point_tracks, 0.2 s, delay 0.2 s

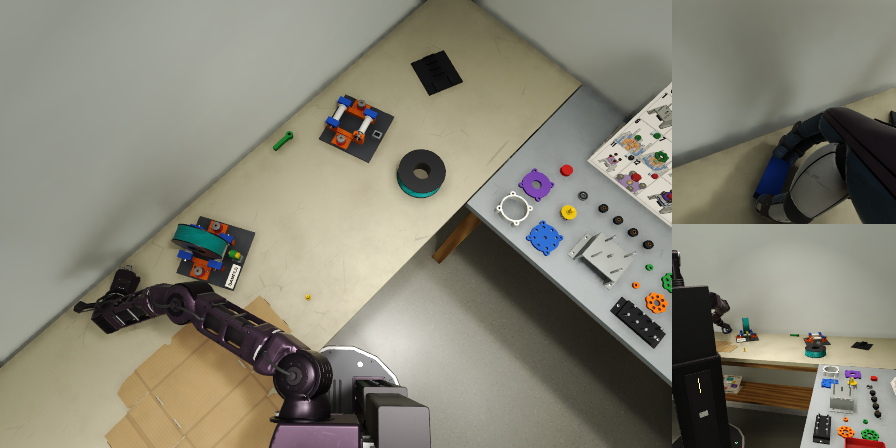R -606 166 1304, -36 20 91, 20 -94 28, 35, tips 12 15 105, 20 61 106, 6 62 105, -8 34 54, -18 33 49. Base. Camera 1305, -1 -29 -96
0: (118.2, 278.0, 1.195)
1: (117.7, 291.2, 1.296)
2: (124.2, 272.4, 1.312)
3: (0.012, 0.015, 0.105)
4: (0.020, 0.061, 0.106)
5: (0.006, 0.062, 0.105)
6: (-0.008, 0.034, 0.054)
7: (-0.018, 0.033, 0.049)
base: (0.000, 0.000, 0.000)

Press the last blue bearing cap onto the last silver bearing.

0: (118.3, 278.2, 1.196)
1: (118.8, 288.6, 1.300)
2: (123.3, 275.5, 1.310)
3: (0.014, 0.036, 0.099)
4: (0.019, 0.049, 0.103)
5: (0.005, 0.051, 0.102)
6: (-0.008, 0.034, 0.049)
7: (-0.017, 0.033, 0.044)
